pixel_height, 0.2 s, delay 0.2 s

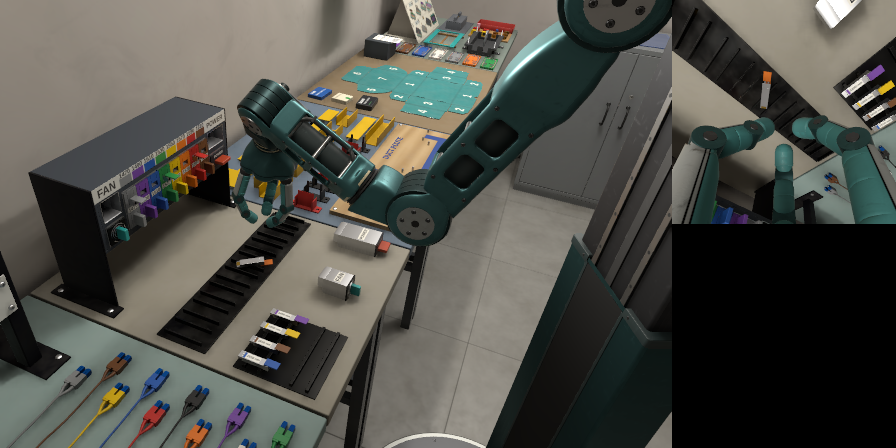R -95 527 760, -11 99 -1, -14 -3 -99, 21, tips 0 -19 152, 16 9 153, -16 9 153. Base. Camera 684, 4 58 82, 100 -7 0

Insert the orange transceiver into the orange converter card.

R263219145498532515502t500500500i501501500m499501500
